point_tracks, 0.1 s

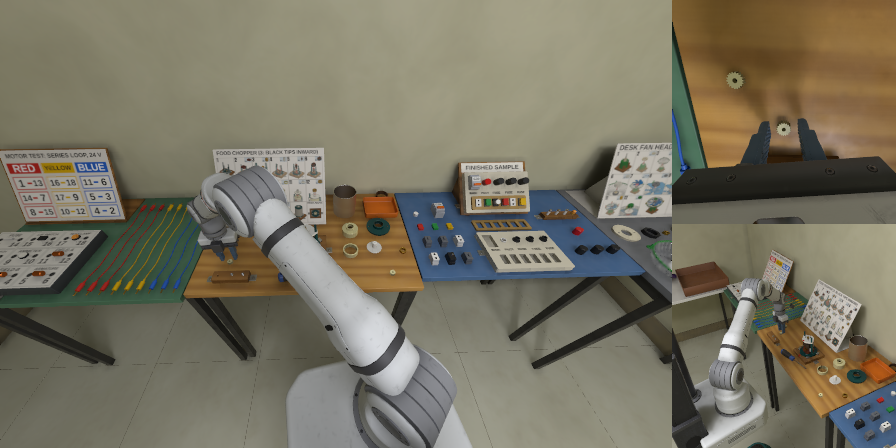R -378 114 850, 0 71 71, 99 -10 10, 33. Base. Camera 710, 0 -71 -71
0: (215.9, 232.3, 0.765)
1: (220.0, 256.3, 0.847)
2: (235.5, 254.5, 0.853)
base: (0.000, 0.000, 0.000)

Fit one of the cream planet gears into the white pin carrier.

0: (216.6, 236.3, 0.768)
1: (220.6, 259.8, 0.850)
2: (236.1, 257.9, 0.856)
